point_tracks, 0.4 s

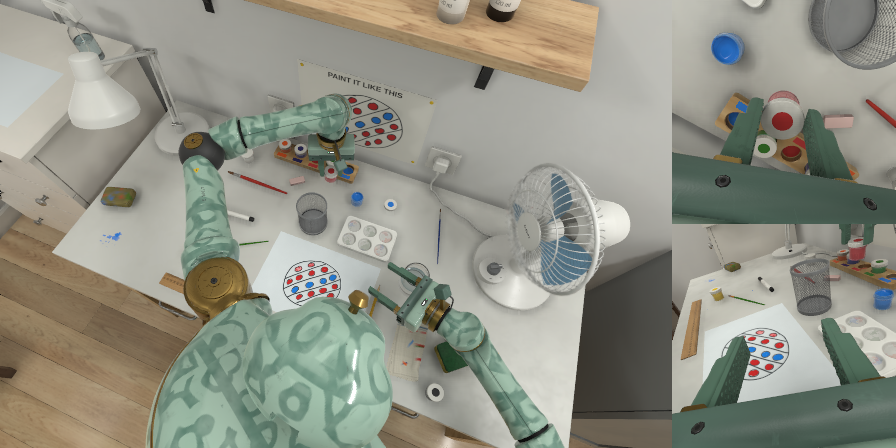R 108 127 858, -76 -48 43, 63 -69 35, 64. L -13 -141 999, -1 47 88, -100 2 -2, 37. Base. Camera 1700, 1 -46 -89
0: (428.2, 309.1, 0.806)
1: (371.4, 292.6, 0.843)
2: (393.1, 265.2, 0.873)
10: (330.3, 139.9, 0.893)
11: (319.5, 170.1, 0.998)
12: (340.8, 169.8, 1.000)
base: (0.000, 0.000, 0.000)

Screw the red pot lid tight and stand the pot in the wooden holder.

0: (428.3, 309.1, 0.806)
1: (371.5, 292.7, 0.843)
2: (393.2, 265.2, 0.873)
10: (320.0, 118.4, 0.942)
11: (315.1, 153.7, 1.041)
12: (327.0, 144.1, 1.057)
